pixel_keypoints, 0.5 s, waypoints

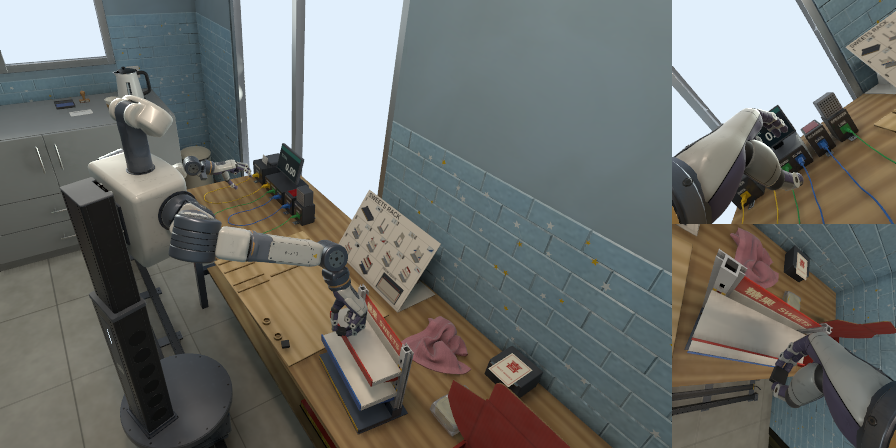R 17 277 1168, -33 90 29, 94 28 19, 21, tips 15 28 124, 24 63 125, 6 63 125, -10 43 56, -22 42 51. L -419 -195 1966, 53 57 62, -76 65 5, 70, tips 15 -5 125, 24 -89 126, 7 -89 125, -10 -40 66, -22 -39 60. Base. Camera 1176, 6 -82 -57

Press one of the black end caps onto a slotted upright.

R565602422550659444560657446t502519494i499490497m499491496r500500500l500500500 L387407500399442500412425500t500500500i500500500m500500500r500500500l500501500
